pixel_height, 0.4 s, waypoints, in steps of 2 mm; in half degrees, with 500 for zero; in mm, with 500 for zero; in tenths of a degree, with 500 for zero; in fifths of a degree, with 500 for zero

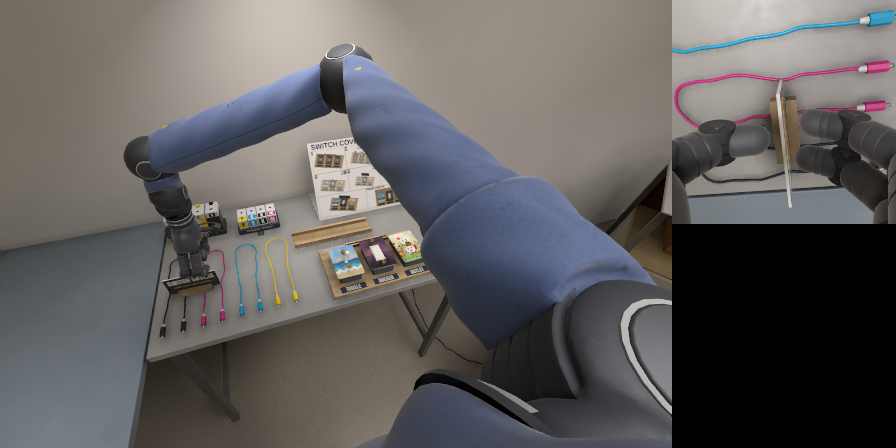R -390 657 524, -3 100 3, 12 3 -99, 20, tips 0 -22 158, 15 20 160, -15 20 160. Base. Head -32 43. Camera 1634, 0 69 73, 100 0 0

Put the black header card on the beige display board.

R194267482497484497499t500501500i500499500m500499500 B500500500
